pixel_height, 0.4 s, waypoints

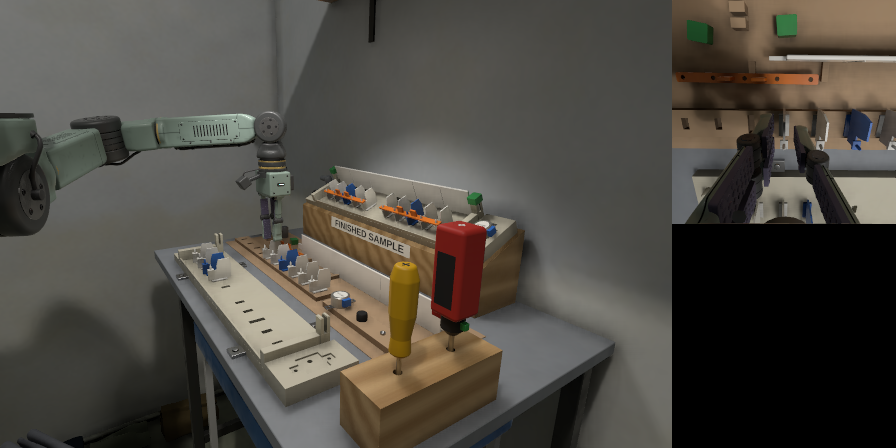R -145 267 918, 0 100 0, 55 0 -83, 20. Base. Camera 339, 0 26 97, 100 -1 0

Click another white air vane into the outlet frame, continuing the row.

R274238055500500500500 B500500500
